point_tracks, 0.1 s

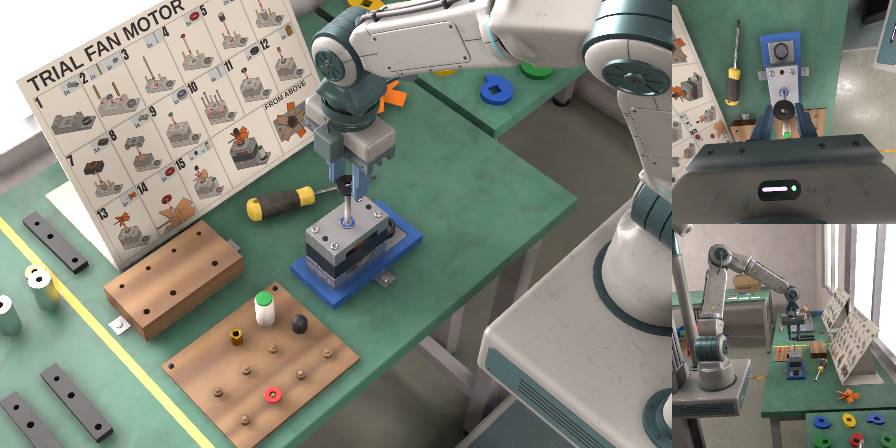R 16 -55 1235, 0 62 79, 68 58 -45, 31. Base. Camera 1117, 0 -62 -78
0: (348.9, 113.0, 1.141)
1: (333.9, 168.7, 1.246)
2: (361.3, 190.8, 1.224)
base: (0.000, 0.000, 0.000)

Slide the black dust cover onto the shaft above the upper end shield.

0: (347.9, 116.1, 1.146)
1: (341.1, 178.5, 1.244)
2: (351.9, 187.1, 1.235)
